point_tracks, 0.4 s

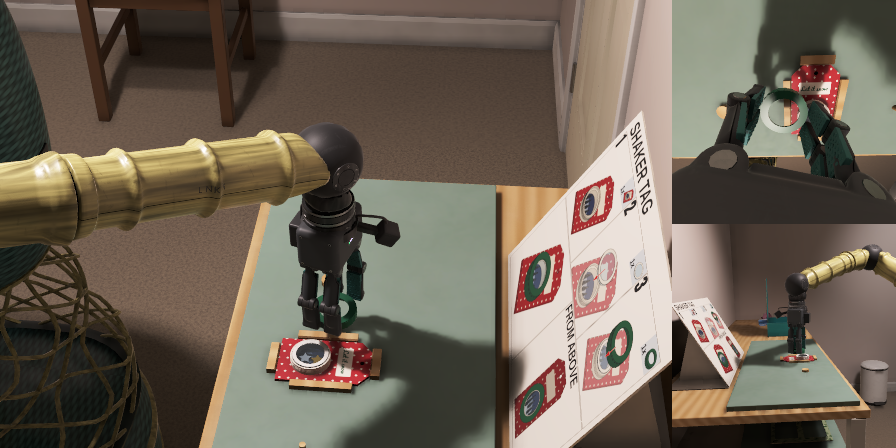R -3 101 1446, 4 76 65, -41 60 -68, 58. Camera 1092, -3 -76 -65
0: (329.0, 231.2, 1.368)
1: (344.9, 282.2, 1.472)
2: (319.9, 321.3, 1.419)

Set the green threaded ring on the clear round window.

0: (304.0, 260.5, 1.341)
1: (320.1, 312.7, 1.443)
2: (296.1, 349.5, 1.394)
